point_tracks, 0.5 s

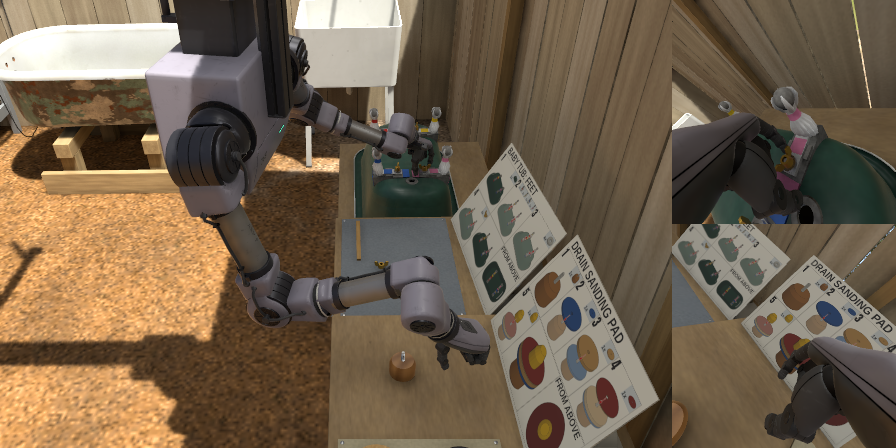R 247 270 1196, 2 80 60, 94 -23 27, 30, tips 15 15 124, 23 77 125, 5 43 74, -11 40 66, -27 38 59. L 283 -187 1983, 5 79 61, -62 50 -60, 32, tips 15 -15 124, 24 -81 126, 5 -43 74, -11 -40 66, -27 -38 59. Base. Camera 1111, -3 -80 -60
0: (465.2, 316.0, 1.124)
1: (447.7, 362.0, 1.189)
2: (469.8, 354.6, 1.203)
3: (0.015, 0.015, 0.124)
4: (0.023, 0.077, 0.125)
5: (0.005, 0.043, 0.074)
6: (-0.011, 0.040, 0.066)
7: (-0.027, 0.038, 0.059)
10: (421.9, 134.8, 1.910)
11: (416.1, 170.2, 1.968)
12: (424.5, 163.2, 1.999)
13: (0.015, -0.015, 0.124)
14: (0.024, -0.081, 0.126)
15: (0.005, -0.043, 0.074)
16: (-0.011, -0.040, 0.066)
17: (-0.027, -0.038, 0.059)
base: (0.000, 0.000, 0.000)

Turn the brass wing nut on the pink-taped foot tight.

0: (465.4, 316.1, 1.123)
1: (447.9, 362.1, 1.189)
2: (470.0, 354.8, 1.202)
4: (0.024, 0.077, 0.125)
6: (-0.012, 0.041, 0.065)
7: (-0.027, 0.038, 0.060)
10: (422.9, 136.6, 1.897)
11: (417.3, 172.2, 1.955)
12: (425.6, 165.3, 1.986)
14: (0.023, -0.078, 0.126)
15: (0.005, -0.043, 0.073)
